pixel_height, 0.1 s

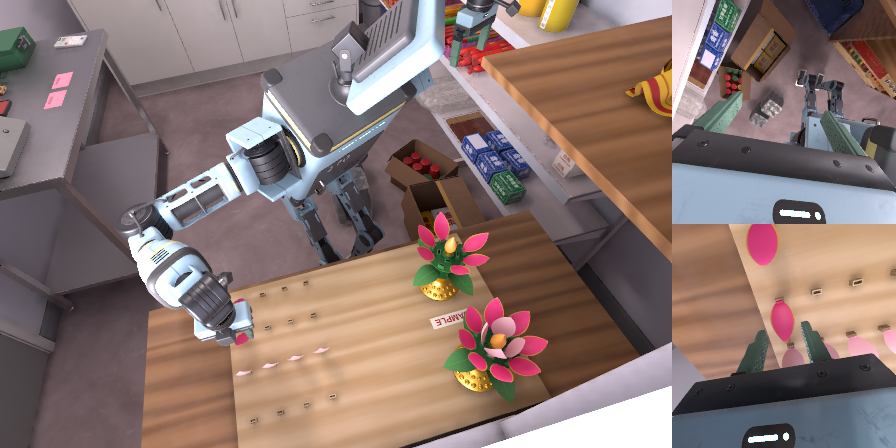R -287 808 279, 0 100 0, 97 0 25, 47. L 331 549 974, 0 100 0, -76 0 -65, 110. Base. Camera 890, -6 81 59, 100 7 0

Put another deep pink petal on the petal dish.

R239337068 L467052341
